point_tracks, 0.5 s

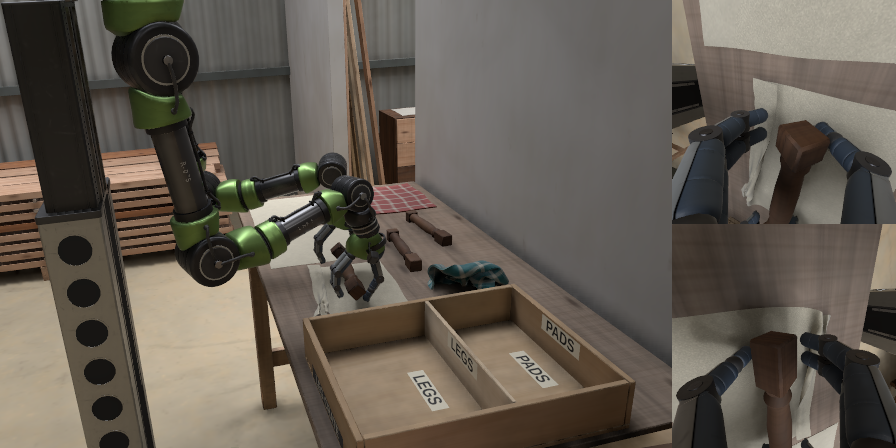R 33 155 1424, -30 92 24, -92 -21 -33, 52, tips 0 -43 147, 12 26 146, -12 26 146. L -11 89 1607, -30 92 25, 92 21 34, 52, tips 0 43 147, 12 -26 147, -12 -26 146. Base. Camera 685, -4 -94 -35
0: (365.6, 242.4, 1.395)
1: (363.7, 292.9, 1.436)
2: (335.1, 287.5, 1.412)
3: (0.000, -0.043, 0.147)
4: (0.012, 0.026, 0.146)
5: (-0.012, 0.026, 0.146)
10: (344.9, 214.5, 1.577)
11: (343.5, 259.9, 1.619)
12: (317.9, 254.6, 1.595)
13: (0.000, 0.043, 0.147)
14: (0.012, -0.026, 0.147)
15: (-0.012, -0.026, 0.146)
base: (0.000, 0.000, 0.000)

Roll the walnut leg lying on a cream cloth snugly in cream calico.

0: (364.5, 242.0, 1.395)
1: (358.7, 291.7, 1.432)
2: (339.1, 288.3, 1.416)
3: (0.000, -0.024, 0.144)
4: (0.012, 0.017, 0.145)
5: (-0.012, 0.017, 0.145)
10: (344.0, 213.7, 1.576)
11: (339.7, 258.5, 1.614)
12: (321.7, 255.1, 1.598)
13: (0.000, 0.026, 0.144)
14: (0.012, -0.016, 0.146)
15: (-0.012, -0.016, 0.145)
